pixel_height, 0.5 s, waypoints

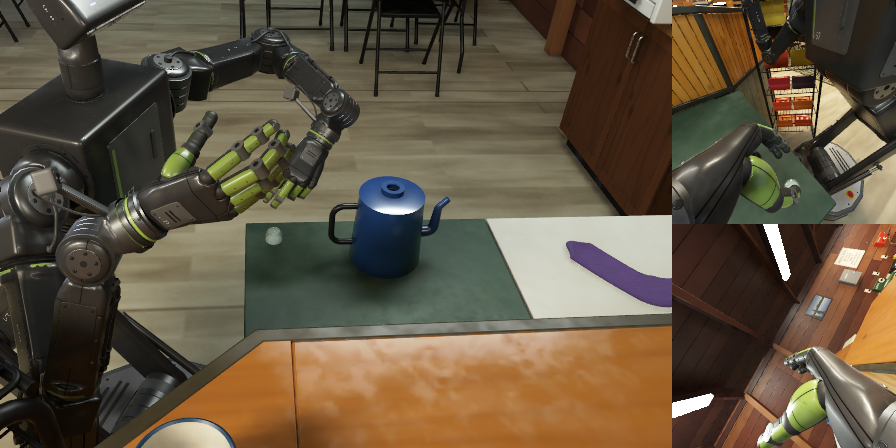R -88 348 619, 51 -47 72, 69 -27 -67, 96, tips 15 -12 123, 21 106 124, 4 106 125, -13 107 122, -28 104 102. L -85 772 1099, -48 87 11, 21 -1 98, 47, tips 15 -15 124, 24 -78 125, 6 -78 125, -10 -40 66, -22 -40 59. Base. Camera 909, 3 61 79, 100 -6 0

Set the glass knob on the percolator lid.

R239126561500500500500 L272218064486523458500t500500500i500500500m500500500r500500500l500500500 B500500500
